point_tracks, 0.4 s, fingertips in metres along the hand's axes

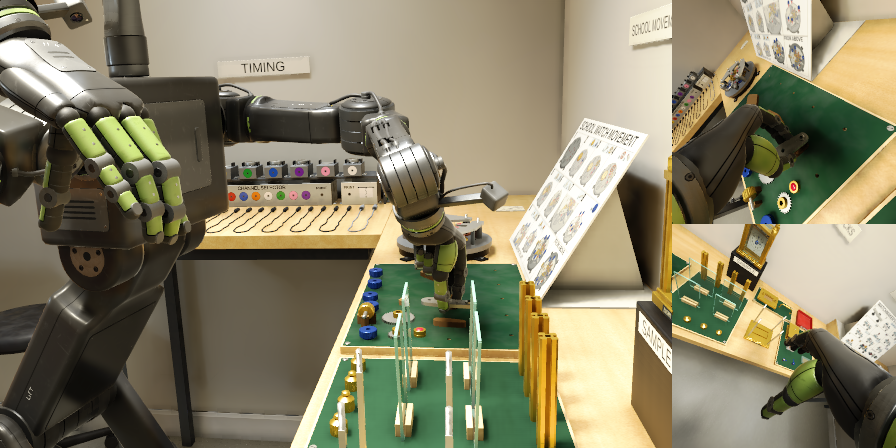R -173 -4 481, 5 97 22, 93 3 -36, 96, tips 15 -12 123, 21 106 124, 4 106 125, -13 107 122, -28 104 102. L 159 106 898, 6 97 23, -44 23 -87, 19, tips 15 -28 124, 23 -62 125, 6 -63 125, -10 -41 57, -22 -41 51. Base. Camera 344, -5 -98 -21
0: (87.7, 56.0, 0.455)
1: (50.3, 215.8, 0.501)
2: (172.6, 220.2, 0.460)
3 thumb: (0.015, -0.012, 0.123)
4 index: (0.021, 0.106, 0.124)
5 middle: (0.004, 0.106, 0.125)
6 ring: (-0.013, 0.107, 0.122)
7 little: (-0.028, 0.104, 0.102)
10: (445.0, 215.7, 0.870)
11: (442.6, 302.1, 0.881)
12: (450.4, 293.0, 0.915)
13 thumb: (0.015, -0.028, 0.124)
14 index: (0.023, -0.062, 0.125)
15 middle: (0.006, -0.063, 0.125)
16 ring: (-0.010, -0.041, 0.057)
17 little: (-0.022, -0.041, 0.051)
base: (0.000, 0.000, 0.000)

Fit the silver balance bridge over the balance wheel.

0: (88.1, 55.4, 0.455)
1: (50.7, 215.0, 0.502)
2: (172.9, 219.4, 0.461)
10: (436.8, 188.1, 0.935)
11: (436.0, 267.5, 0.952)
12: (442.4, 263.1, 0.971)
13 thumb: (0.018, -0.051, 0.117)
14 index: (0.022, -0.050, 0.122)
15 middle: (0.006, -0.052, 0.121)
16 ring: (-0.010, -0.044, 0.055)
17 little: (-0.022, -0.042, 0.051)
